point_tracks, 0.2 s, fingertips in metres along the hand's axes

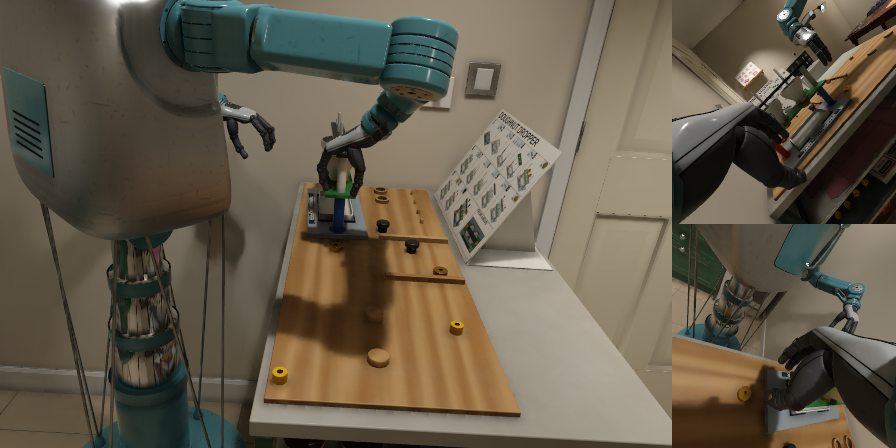R 9 -76 1089, -6 91 41, -88 -25 41, 46, tips 15 16 124, 21 77 125, 4 77 126. L -206 -191 1354, 35 89 28, -90 24 36, 54, tips 15 -12 125, 21 -81 126, 4 -82 125. Base. Camera 532, 7 -91 -41
0: (343.6, 129.1, 1.040)
1: (353.8, 189.7, 1.075)
2: (325.7, 182.8, 1.102)
3 thumb: (0.015, 0.016, 0.124)
4 index: (0.021, 0.077, 0.125)
5 middle: (0.004, 0.077, 0.126)
10: (236.1, 104.0, 1.320)
11: (242.6, 152.8, 1.368)
12: (267.1, 144.5, 1.341)
13 thumb: (0.015, -0.012, 0.125)
14 index: (0.021, -0.081, 0.126)
15 middle: (0.004, -0.082, 0.125)
base: (0.000, 0.000, 0.000)

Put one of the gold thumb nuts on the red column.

0: (342.7, 145.8, 1.053)
1: (353.0, 205.1, 1.089)
2: (325.2, 197.9, 1.116)
3 thumb: (0.015, 0.016, 0.125)
5 middle: (0.004, 0.077, 0.125)
10: (236.1, 103.9, 1.320)
11: (242.6, 152.7, 1.368)
12: (267.2, 144.3, 1.341)
13 thumb: (0.016, -0.012, 0.125)
